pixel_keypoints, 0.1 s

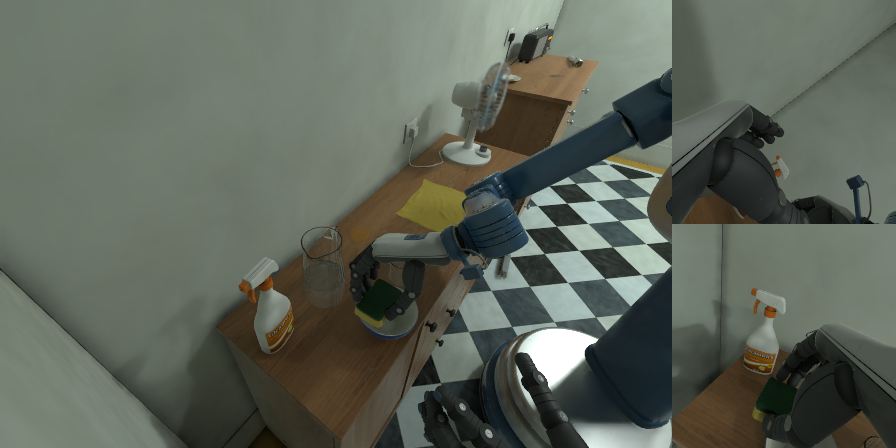R 80 161 683, -32 84 44, -83 -47 30, 53, tips 22 26 177, 30 101 178, 6 102 178, -18 97 173, -39 99 155. L 207 217 447, -37 -73 58, 89 -10 44, 136, tips 21 15 175, 30 -148 177, 6 -149 178, -18 -150 173, -40 -147 146. Camera 761, -2 -75 -66

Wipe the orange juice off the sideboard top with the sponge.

R567514548558593547532569546t499504499i500499500m500500500r500499500l500500500 L715876500686709500607763500
